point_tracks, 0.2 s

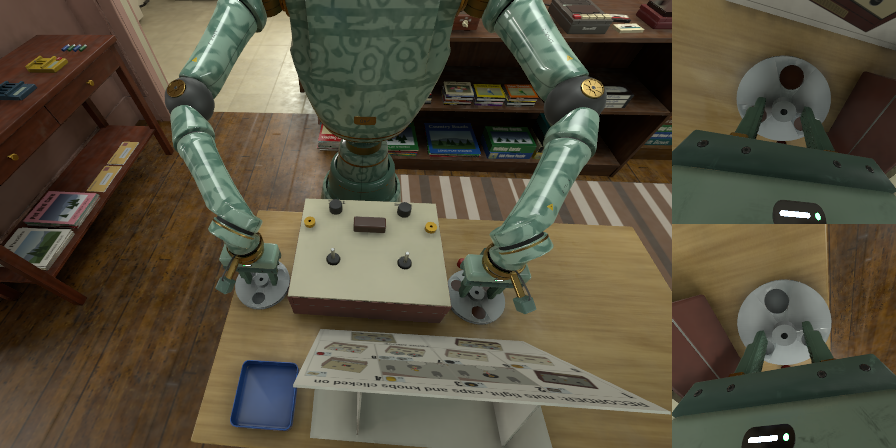R -173 127 716, 2 60 80, -100 -5 7, 50. L 312 151 682, 2 60 80, -100 -5 6, 50. Base. Camera 671, -3 -60 -80
0: (247.5, 250.3, 0.620)
1: (275.3, 278.8, 0.714)
2: (245.7, 276.9, 0.718)
10: (498.0, 264.5, 0.586)
11: (459.9, 290.2, 0.684)
12: (492.5, 292.1, 0.680)
base: (0.000, 0.000, 0.000)

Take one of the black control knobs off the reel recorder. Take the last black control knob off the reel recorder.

0: (245.2, 244.3, 0.604)
1: (273.9, 274.2, 0.697)
2: (243.7, 272.3, 0.702)
10: (502.4, 258.5, 0.569)
11: (462.7, 285.8, 0.668)
12: (496.1, 287.7, 0.663)
